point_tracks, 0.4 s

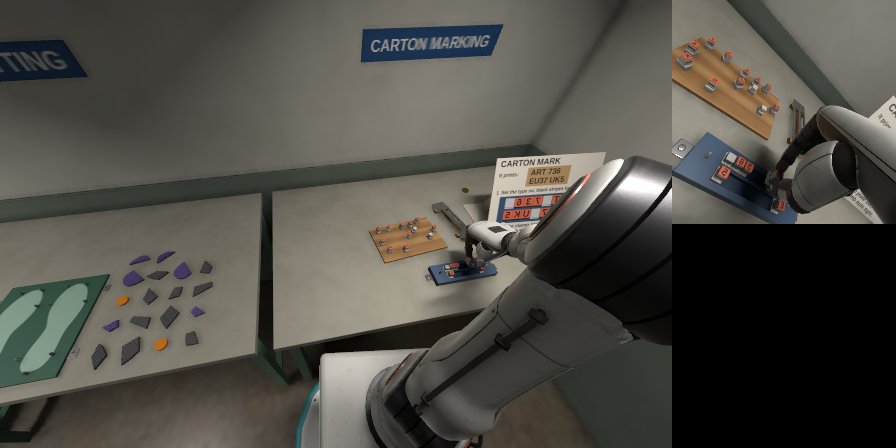R 453 109 787, 17 62 77, -9 -77 64, 0, tips 22 51 176, 23 80 178, 10 64 89, -14 61 79, -31 59 72. Base. Camera 729, 0 -67 -74
0: (482.2, 234.8, 0.695)
1: (472.7, 258.3, 0.781)
2: (469.9, 253.1, 0.794)
3: (0.022, 0.051, 0.176)
4: (0.023, 0.080, 0.178)
5: (0.010, 0.064, 0.089)
6: (-0.014, 0.061, 0.079)
7: (-0.031, 0.059, 0.072)
base: (0.000, 0.000, 0.000)

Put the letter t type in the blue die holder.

0: (480.5, 237.1, 0.703)
1: (471.2, 260.0, 0.789)
2: (468.5, 254.9, 0.802)
3: (0.023, 0.060, 0.173)
4: (0.024, 0.072, 0.175)
5: (0.009, 0.064, 0.089)
7: (-0.030, 0.058, 0.073)
